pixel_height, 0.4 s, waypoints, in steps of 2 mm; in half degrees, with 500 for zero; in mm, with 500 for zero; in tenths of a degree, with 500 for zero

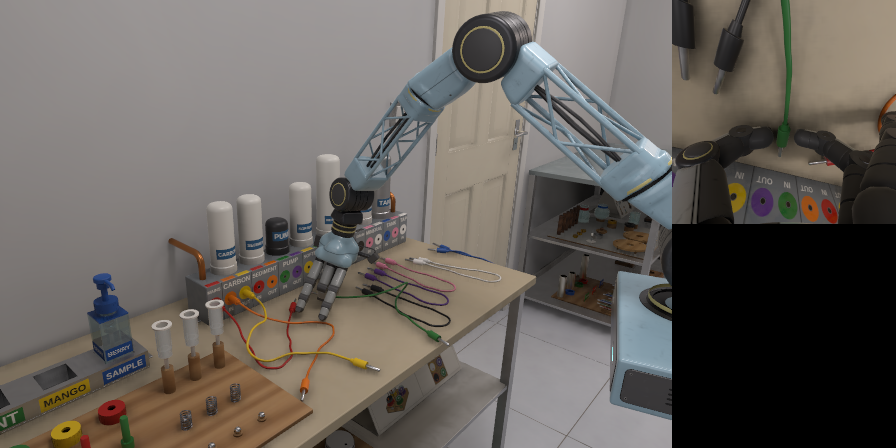R -20 605 1191, -21 98 2, -32 -5 -95, 25, tips 0 -25 158, 30 123 158, 0 23 160, -30 118 163. Base. Camera 1415, 0 33 95, 100 0 0

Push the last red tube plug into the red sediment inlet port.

R327291409501500501501t500500500i500501499m500500500r500506494 B500500499
